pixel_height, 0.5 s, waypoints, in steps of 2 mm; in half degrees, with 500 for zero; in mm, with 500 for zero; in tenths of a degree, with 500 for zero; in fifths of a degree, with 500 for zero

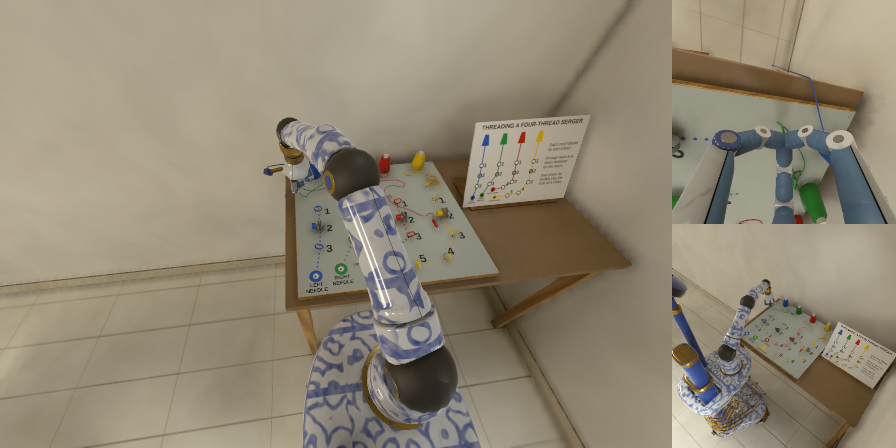R -135 603 657, -5 98 22, 17 -21 96, 0, tips 0 -6 135, 5 4 135, -6 4 135. Base. Head -6 51. Camera 1457, 0 78 62, 100 0 0

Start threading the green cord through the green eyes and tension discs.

R293196407500500500501t500495498i504501497m497502497 B500500500 E501500
